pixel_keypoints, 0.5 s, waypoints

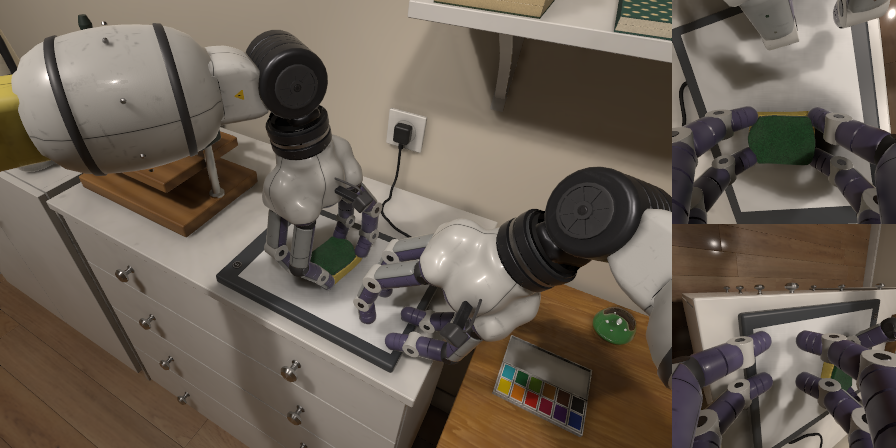R 87 137 647, -51 42 75, -70 -71 -7, 29, tips 29 -27 234, 29 27 234, -29 27 234, -29 -28 235. L -8 55 743, 16 70 69, -70 58 -42, 61, tips 30 41 235, 29 -45 235, -29 -47 235, -29 44 235. Camera 585, 1 -75 -66

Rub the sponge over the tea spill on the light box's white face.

R609601505567653506542616505t500493502i500501500m500501500r500499500 L500476495497568499522535491t500497499i500503499m500504499r500497499
